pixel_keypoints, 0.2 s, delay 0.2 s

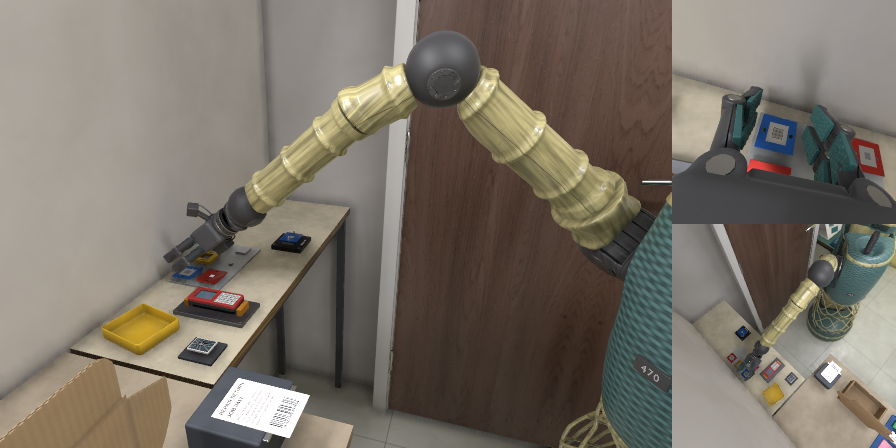R -363 73 1043, -75 48 46, 29 -38 88, 63. Base. Camera 548, 1 -92 -39

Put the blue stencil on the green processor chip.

R380514504338561504359538503 B500500500
